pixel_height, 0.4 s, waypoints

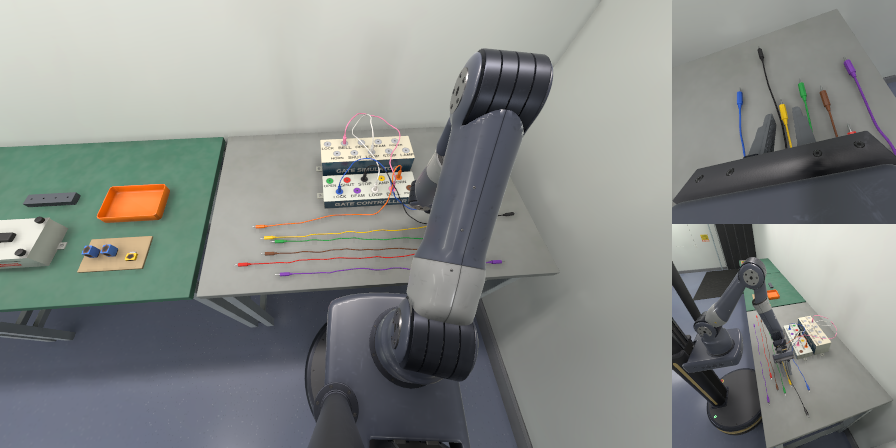R 393 685 409, 75 66 7, 9 0 -100, 27. Base. Camera 740, 0 87 50, 100 0 0

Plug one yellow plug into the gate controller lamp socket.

R463219040500500500491 B499500500
